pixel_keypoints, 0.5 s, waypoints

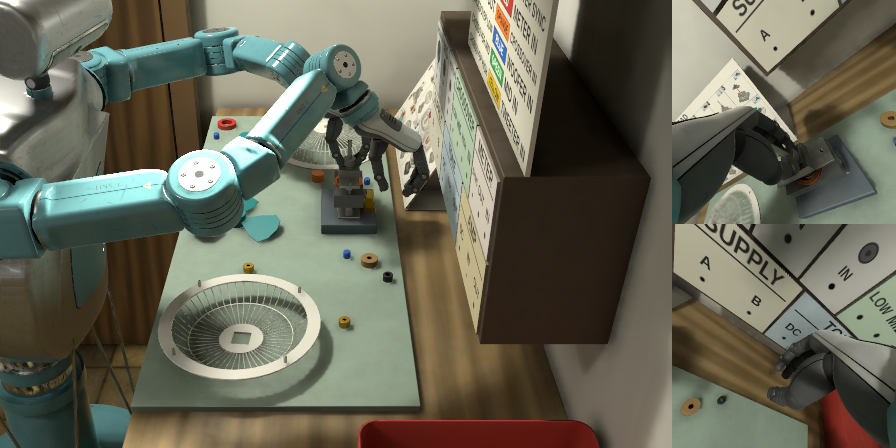R 98 -64 1284, -1 84 54, 98 11 -16, 24, tips 15 28 124, 24 66 125, 6 66 126. L 26 -128 1532, 2 84 54, -98 12 -16, 17, tips 15 -31 124, 24 -62 125, 6 -63 125. Base. Camera 1671, 1 -84 -54

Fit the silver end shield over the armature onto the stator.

R562340500543438500573442500t500500500i500500500m500500500 L512324504507408505517407503t502485495i499508498m500505498 B500500500
